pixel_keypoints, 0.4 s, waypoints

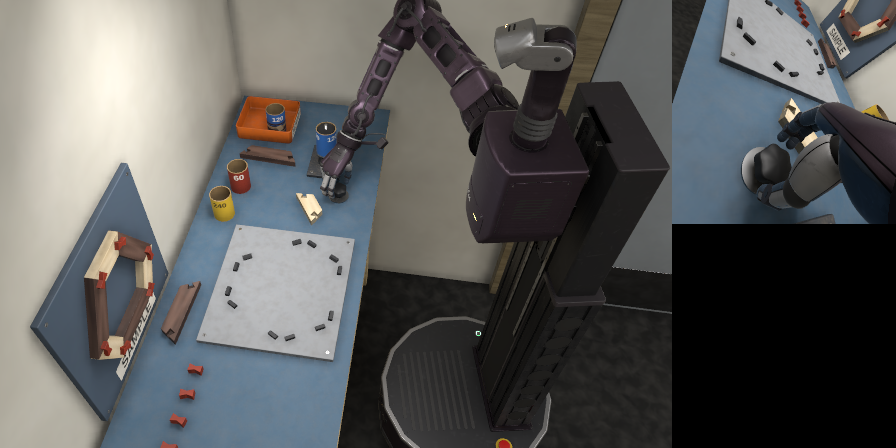R 7 -95 1557, 1 64 77, -67 57 -47, 49, tips 12 9 104, 20 71 105, 5 71 105, -8 34 55, -18 33 50. Base. Camera 1165, 0 -64 -77

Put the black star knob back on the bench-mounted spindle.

R501395502509436501494454503t500504500i500494500m500494500r500500500l500500499 B500500500
